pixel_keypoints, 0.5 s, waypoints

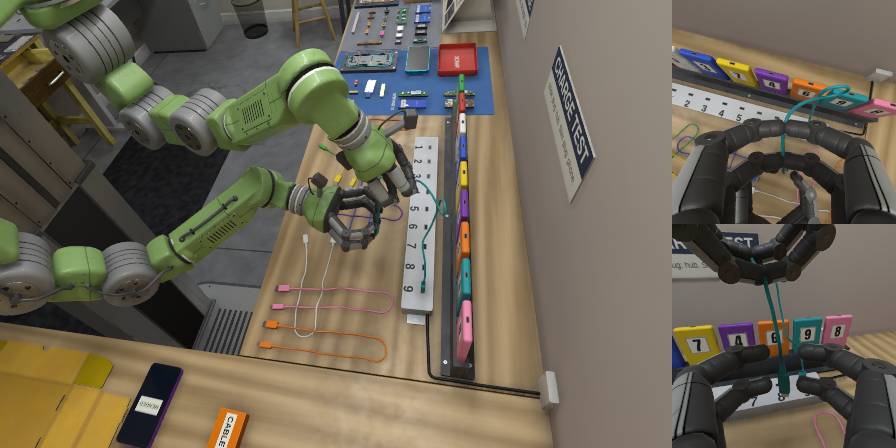R 84 1 739, 93 30 -20, -36 76 -55, 25, tips 18 -20 131, 18 21 131, -18 20 130, -18 -20 131. L 119 -62 675, 60 47 65, 6 78 -62, 0, tips 18 7 131, 18 -6 131, -18 -5 131, -18 6 131. Base. Camera 756, -14 -61 -78

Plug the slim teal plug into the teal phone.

R485473500546485502539515498t500501500i500500500m500500500r500499500 L528384497567444510562432510t500492496i500511494m500511493r500489493 B500500500
